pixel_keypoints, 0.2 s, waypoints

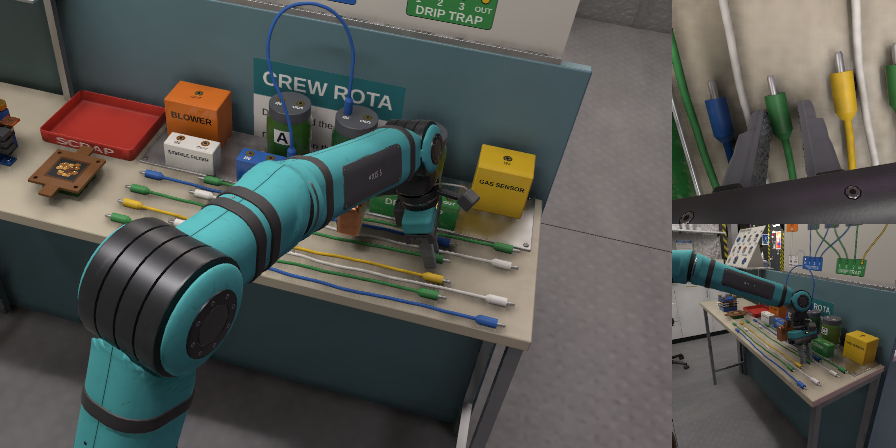R 165 54 1224, 22 77 60, -23 64 -73, 23. Camera 860, 7 -74 -67

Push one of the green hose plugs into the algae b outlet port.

R583464500594540493593551507
